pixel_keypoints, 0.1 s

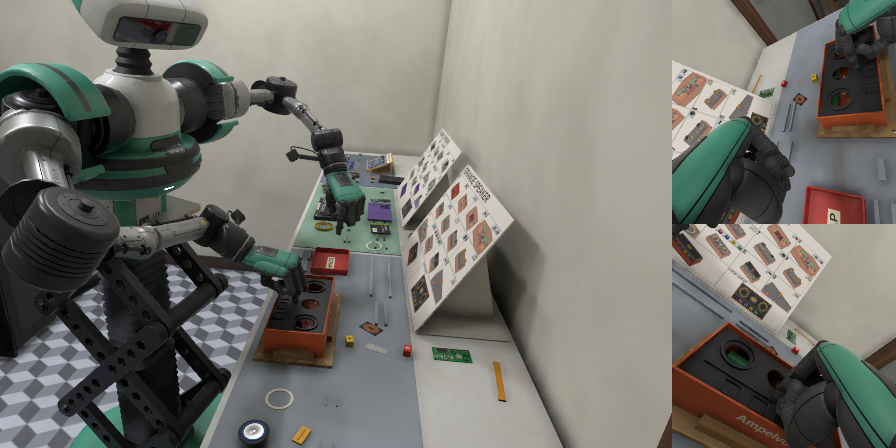R -84 150 909, 27 90 34, 96 -22 -17, 0, tips 21 44 81, 17 48 125, 6 43 74, -10 40 66, -23 39 60. L 8 14 1088, -5 93 37, -51 -35 79, 0, tips 21 -44 80, 17 -48 125, 6 -44 74, -10 -40 66, -22 -38 60. Base. Camera 1347, 5 -93 -37

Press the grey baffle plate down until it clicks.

R440545508452624508461621508t500500500i500500500m500500500r500500500l500500500 L506437500501506500505510500t500500500i500500500m500500500r500500500l500500500 B500500500
